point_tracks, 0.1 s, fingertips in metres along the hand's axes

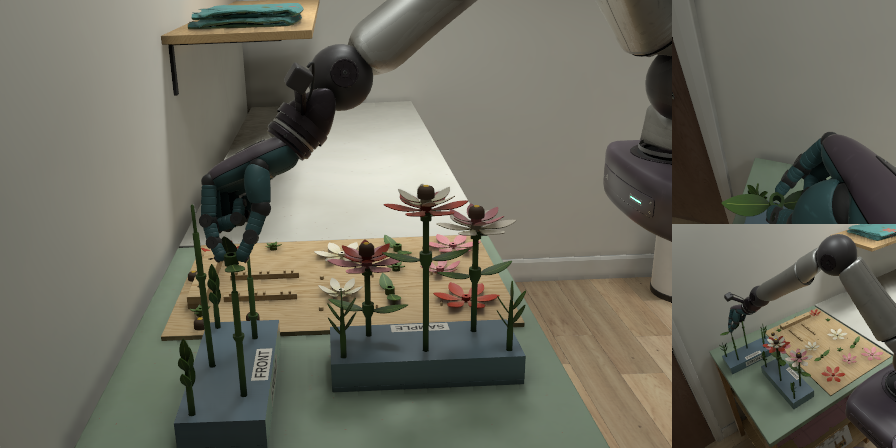R -117 29 844, -4 98 -17, -99 -1 15, 3, tips 15 35 125, 16 60 126, 6 44 65, -10 42 58, -22 41 52. Base. Camera 532, -4 -94 -33
0: (237.3, 145.5, 0.865)
1: (240.7, 248.9, 0.842)
2: (221.3, 248.5, 0.846)
3 thumb: (0.015, 0.035, 0.125)
4 index: (0.016, 0.060, 0.126)
5 middle: (0.006, 0.044, 0.065)
6 ring: (-0.010, 0.042, 0.058)
7 little: (-0.022, 0.041, 0.052)
base: (0.000, 0.000, 0.000)

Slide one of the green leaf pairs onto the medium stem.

0: (237.9, 151.3, 0.868)
1: (240.3, 254.4, 0.846)
2: (223.2, 254.2, 0.849)
3 thumb: (0.016, 0.042, 0.123)
4 index: (0.017, 0.053, 0.124)
6 ring: (-0.010, 0.041, 0.058)
7 little: (-0.021, 0.040, 0.053)
